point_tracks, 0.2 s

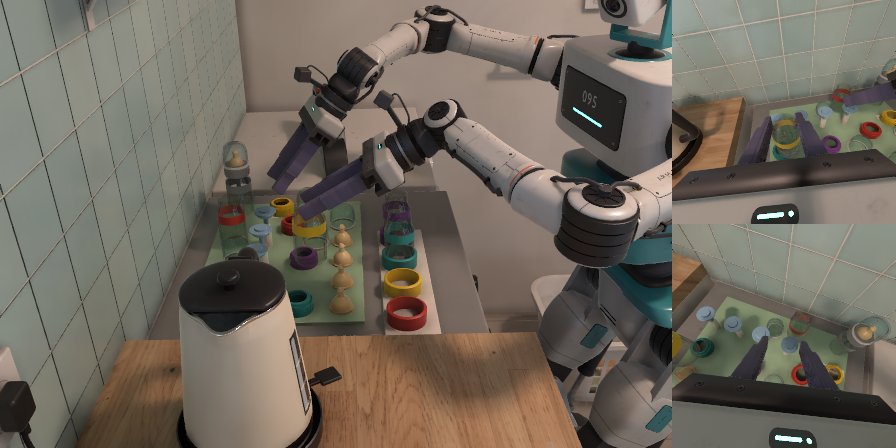R -112 -86 1277, -59 77 26, -21 -45 87, 58. L -45 -33 1090, -84 47 28, 3 -47 88, 44. Base. Camera 679, -4 -88 -47
0: (312.8, 128.5, 1.246)
1: (279.6, 186.6, 1.243)
2: (274.0, 170.6, 1.311)
10: (369.8, 167.5, 1.056)
11: (308.8, 194.7, 1.118)
12: (306.2, 211.9, 1.062)
base: (0.000, 0.000, 0.000)

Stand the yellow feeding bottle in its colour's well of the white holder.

0: (287.4, 129.9, 1.265)
1: (254.4, 187.0, 1.261)
2: (249.9, 171.1, 1.329)
10: (401.2, 169.8, 1.068)
11: (339.1, 198.5, 1.125)
12: (338.8, 213.6, 1.076)
